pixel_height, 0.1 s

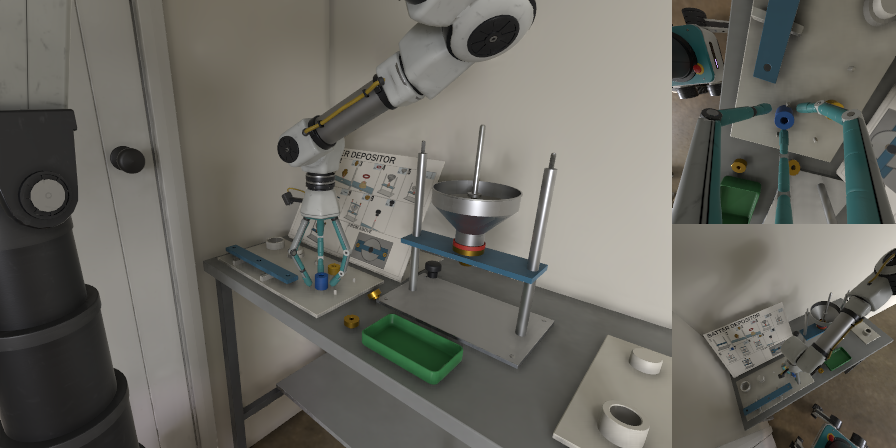R -32 379 753, -1 100 0, 84 0 54, 44, tips 0 -28 199, 25 14 199, -25 14 200. Base. Camera 402, 0 32 95, 100 0 0

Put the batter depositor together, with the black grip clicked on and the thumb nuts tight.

R320277023500500500479t500511500i490494500m511494500 B500500500
